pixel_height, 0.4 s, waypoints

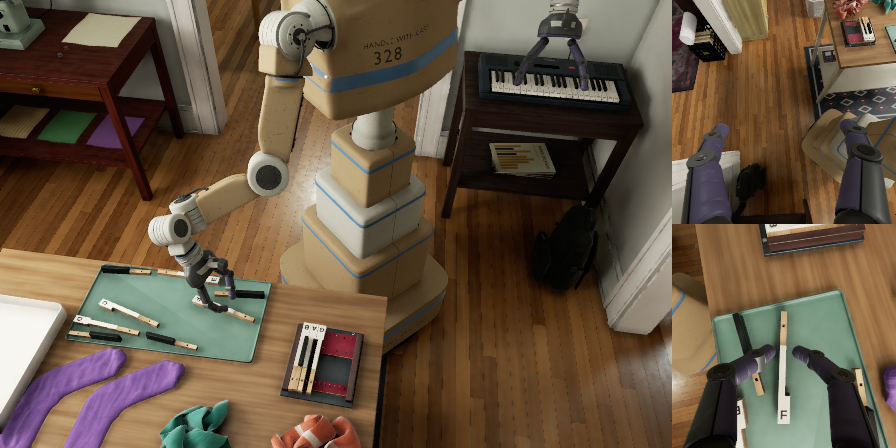R -254 1088 700, 41 89 -18, -39 -1 -92, 19, tips 0 -18 146, 0 18 147. L 499 719 1056, -7 82 -57, -98 5 19, 126, tips 0 75 146, 0 -74 147. Base. Camera 1149, 0 76 65, 100 0 0

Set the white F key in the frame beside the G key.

R228308022501499499499t500501500i500500500 L550081430500500500500
